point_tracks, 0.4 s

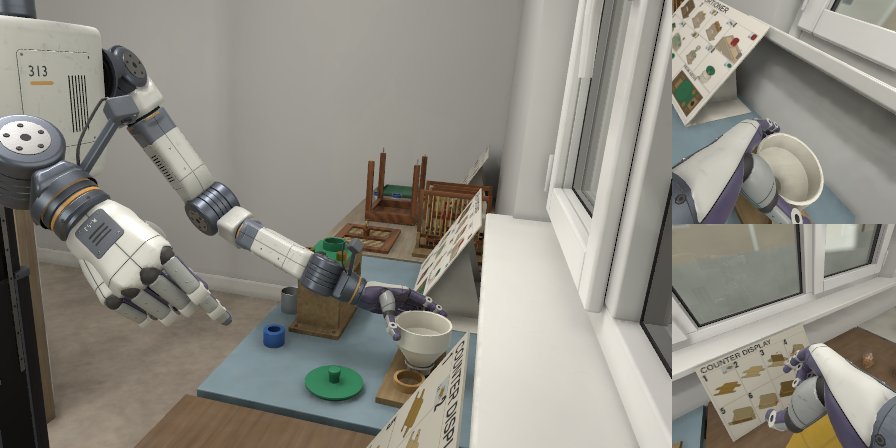R -130 76 545, 58 61 54, 49 26 -83, 40, tips 15 9 124, 15 85 125, 6 44 74, -10 40 66, -22 39 59. L 167 202 1053, 59 65 -48, -72 16 -67, 96, tips 15 24 116, 21 -117 118, 4 -118 118, -12 -118 114, -28 -115 94. Base. Camera 585, 5 -96 -28
0: (111.5, 225.7, 0.481)
1: (198.4, 287.1, 0.570)
2: (215.9, 309.5, 0.521)
3: (0.015, 0.009, 0.124)
4: (0.015, 0.085, 0.125)
5: (0.006, 0.044, 0.074)
6: (-0.010, 0.040, 0.066)
7: (-0.022, 0.039, 0.059)
10: (381.9, 282.8, 1.110)
11: (401.7, 334.9, 1.014)
12: (438.2, 317.9, 1.092)
13: (0.015, 0.024, 0.116)
14: (0.021, -0.117, 0.118)
15: (0.004, -0.118, 0.118)
16: (-0.012, -0.118, 0.114)
17: (-0.028, -0.115, 0.094)
base: (0.000, 0.000, 0.000)

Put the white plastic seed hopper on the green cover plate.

0: (111.6, 226.5, 0.480)
1: (198.6, 287.9, 0.570)
2: (216.0, 310.4, 0.520)
5: (0.006, 0.043, 0.074)
7: (-0.021, 0.039, 0.059)
10: (381.9, 284.6, 1.111)
11: (401.6, 336.9, 1.015)
12: (438.1, 319.7, 1.093)
13: (0.015, 0.018, 0.119)
14: (0.021, -0.112, 0.121)
15: (0.004, -0.113, 0.121)
16: (-0.012, -0.113, 0.117)
17: (-0.028, -0.110, 0.098)
